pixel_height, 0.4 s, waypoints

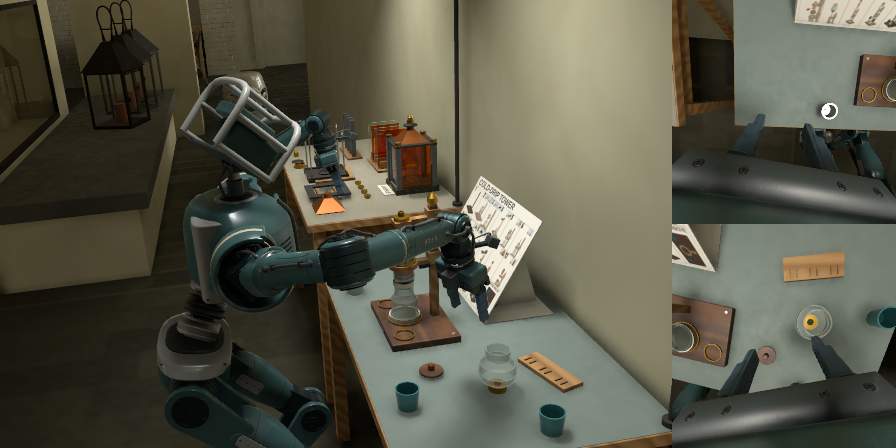R 241 716 1354, 19 97 15, 57 1 -82, 74. L -30 628 1997, 25 97 1, 0 1 -100, 52. Base. Camera 897, -2 35 94, 100 7 0

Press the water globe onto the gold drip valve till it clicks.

R496329146496490504500 L339186269
